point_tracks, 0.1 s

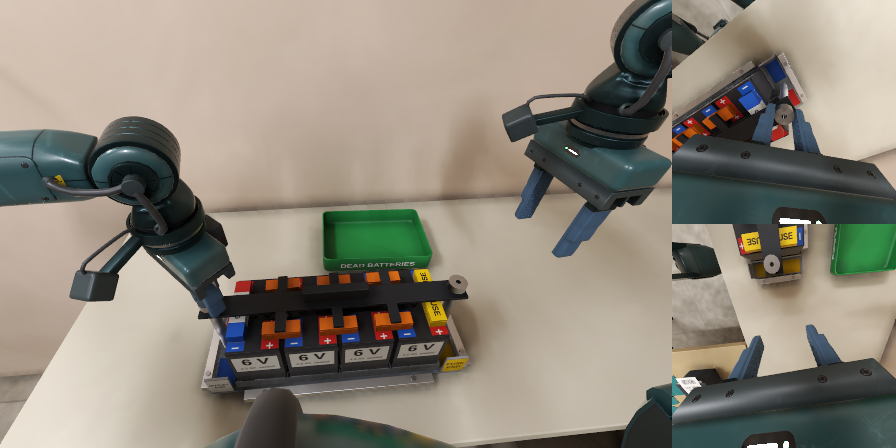R 260 4 375, 0 75 66, -19 -65 74, 60. L -170 101 401, 0 74 67, -79 -41 46, 25. Base. Head -10 42. Camera 486, 0 -74 -67
0: (599.4, 135.2, 0.296)
1: (568.2, 249.0, 0.345)
2: (522.9, 206.6, 0.404)
10: (175.0, 233.6, 0.320)
11: (197.3, 289.8, 0.411)
12: (217.3, 307.6, 0.390)
base: (0.000, 0.000, 0.000)
head: (-0.175, 0.733)

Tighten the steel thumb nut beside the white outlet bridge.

0: (599.0, 135.3, 0.296)
1: (567.8, 249.0, 0.345)
2: (522.6, 206.7, 0.404)
10: (175.3, 234.3, 0.321)
11: (194.4, 287.4, 0.415)
12: (221.0, 311.2, 0.387)
